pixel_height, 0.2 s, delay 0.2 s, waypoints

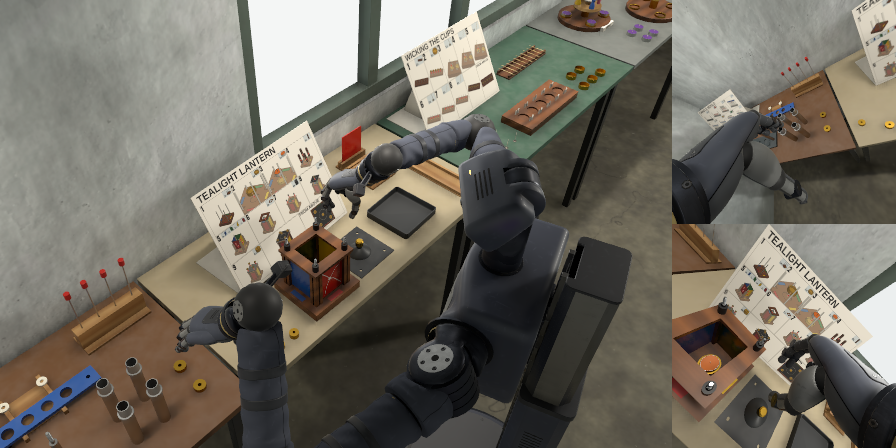R 12 1096 1166, -2 100 -1, -88 -2 48, 46, tips 15 17 124, 24 77 125, 6 78 125, -10 41 66, -22 39 59. L -204 939 641, 0 100 0, 90 0 -44, 96, tips 15 12 123, 21 -106 124, 4 -106 125, -13 -107 122, -28 -104 102. Base. Camera 1287, 0 70 71, 100 0 0

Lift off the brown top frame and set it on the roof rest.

R306215222500523498501t499500500i500500500m500500500r500500500l500500500 L220348347500500500500 B500500500
